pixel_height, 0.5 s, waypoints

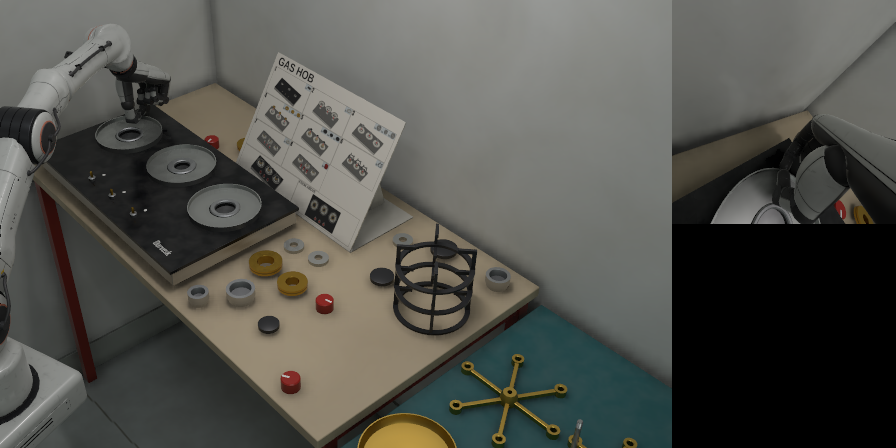R -489 1131 1904, -2 100 -5, 33 5 94, 0, tips 24 55 154, 26 74 157, 9 64 89, -15 61 79, -31 59 72. Base. Camera 1187, 0 61 79, 100 0 0

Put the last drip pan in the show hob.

R140118057500500500511t500488500i498515499m500499507r500498505l500498505 B500500500
